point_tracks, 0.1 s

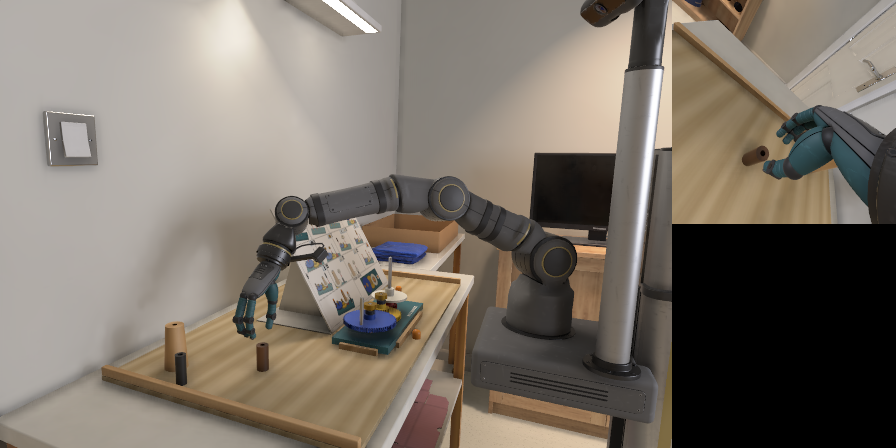R -136 185 784, -1 99 16, -57 12 -82, 36, tips 12 15 105, 20 63 105, 5 63 105. Base. Camera 391, 1 -99 -15
0: (257.3, 261.0, 0.765)
1: (269.2, 321.8, 0.807)
2: (247.2, 331.6, 0.761)
3: (0.012, 0.015, 0.105)
4: (0.020, 0.063, 0.105)
5: (0.005, 0.063, 0.105)
base: (0.000, 0.000, 0.000)

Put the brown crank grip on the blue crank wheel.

0: (259.5, 267.7, 0.766)
1: (271.2, 328.0, 0.808)
2: (249.4, 338.2, 0.763)
5: (0.005, 0.062, 0.105)
